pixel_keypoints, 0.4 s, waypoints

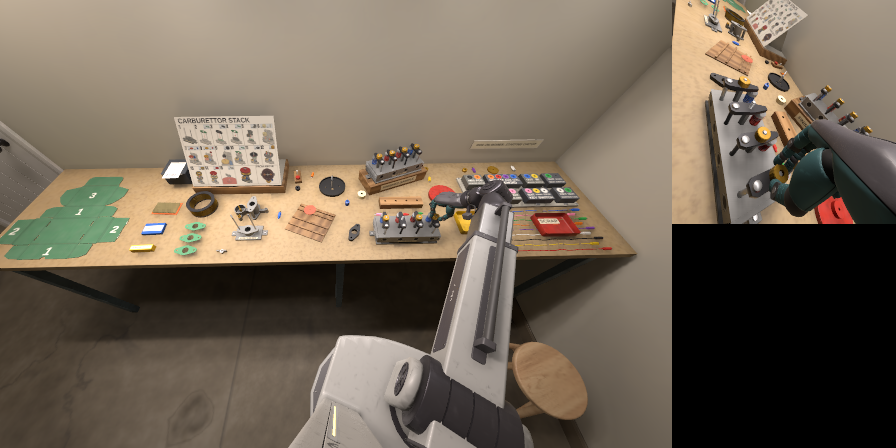R 397 -33 883, -1 59 81, -65 -62 44, 17, tips 15 31 122, 24 61 122, 6 63 123, -8 29 64, -17 31 56. Base. Camera 1679, 0 -58 -82

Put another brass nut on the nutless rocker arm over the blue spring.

R612456500599489503599483498t501518494i498489497m500491497r500500499l501500501 B500500500
